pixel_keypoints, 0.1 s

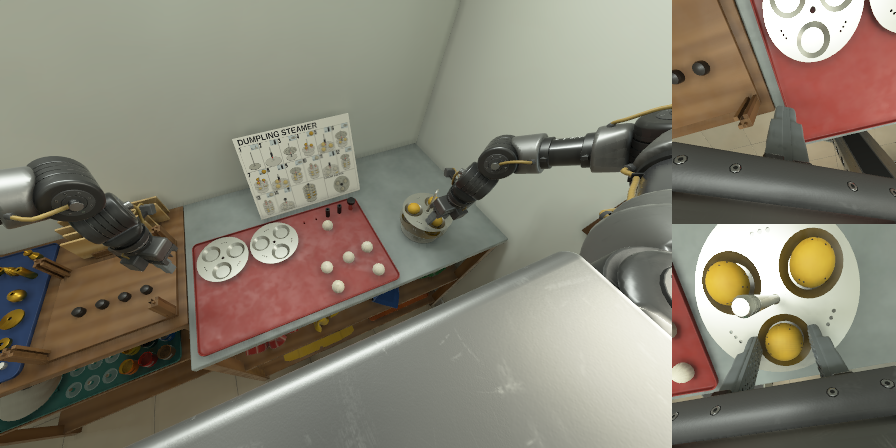R 331 -20 786, -8 41 91, 93 -30 22, 52. L -423 111 608, 0 59 81, 99 11 -8, 0. Base. Head -22 54. Camera 746, 0 -58 -81

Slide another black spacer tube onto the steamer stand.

R621455477591489480609479480 L301527500338565500328563501 B500500500 E500500
